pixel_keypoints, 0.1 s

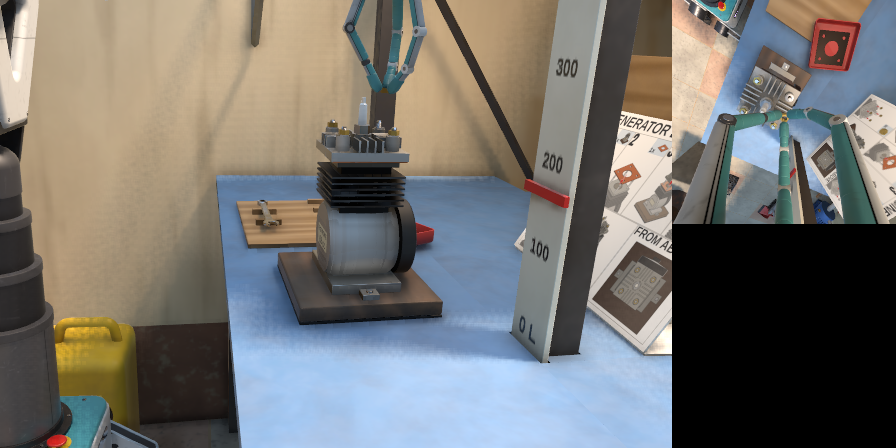R 69 -197 868, -5 96 29, 98 -1 21, 10, tips 0 -10 199, 10 6 200, -11 6 200. Camera 1121, 5 -96 -29

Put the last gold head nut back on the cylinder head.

R549185532537315530549315531t500503500i497498499m503498499
